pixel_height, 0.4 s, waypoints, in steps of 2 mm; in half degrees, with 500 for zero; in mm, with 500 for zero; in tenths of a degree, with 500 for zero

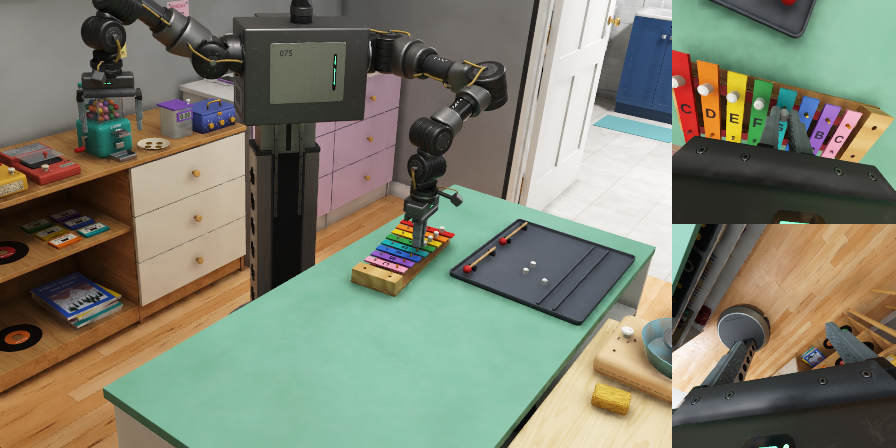R -492 542 1569, 0 100 0, -95 0 -30, 110. L 255 834 1623, 0 100 0, -50 0 -86, 13. Base. Camera 1688, 2 44 90, 100 -5 0

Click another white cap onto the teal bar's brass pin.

R111124573 L417242424500501500487
